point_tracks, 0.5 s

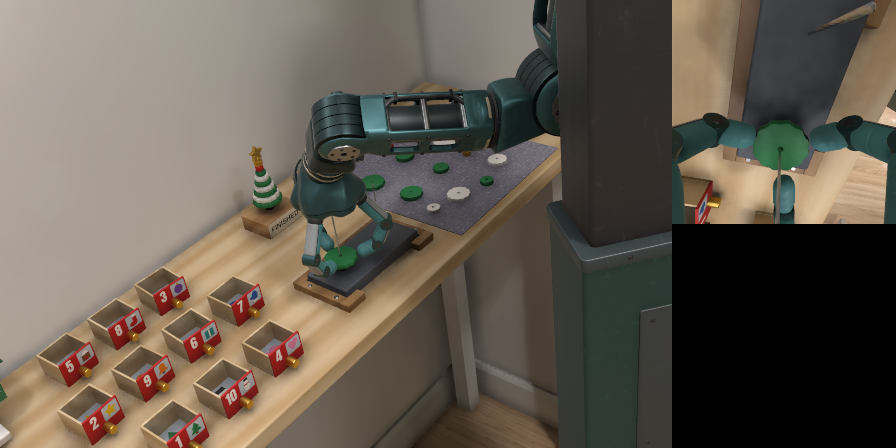R 8 48 1194, 17 82 55, 53 40 -75, 47, tips 0 -34 140, 27 16 137, -27 15 137. Base. Camera 1592, -17 -81 -55
0: (325.2, 184.4, 1.128)
1: (328.0, 247.6, 1.219)
2: (354.0, 268.5, 1.168)
3: (0.000, -0.034, 0.140)
4: (0.027, 0.016, 0.137)
5: (-0.027, 0.015, 0.137)
base: (0.000, 0.000, 0.000)

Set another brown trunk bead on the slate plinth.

0: (317.7, 137.5, 1.099)
1: (322.9, 204.5, 1.192)
2: (345.3, 226.7, 1.138)
3: (0.000, -0.032, 0.137)
4: (0.028, 0.017, 0.138)
5: (-0.028, 0.016, 0.137)
